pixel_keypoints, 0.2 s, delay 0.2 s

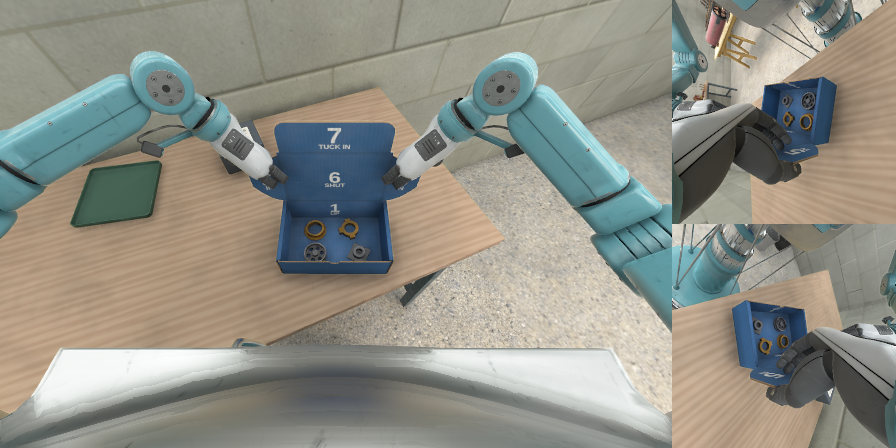R 143 -99 539, 0 9 100, -85 53 -4, 31, tips 14 24 124, 21 69 125, 5 71 126. L -148 -100 538, 0 9 100, -85 -53 5, 31, tips 14 -24 124, 21 -69 125, 4 -70 125. Base. Head 0 60. Camera 595, 0 -50 -87

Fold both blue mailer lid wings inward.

R588400482578426485558434488t501501500i500500500m500498499 L407400482417425485438434487t502499500i500500501m500501500 E499500
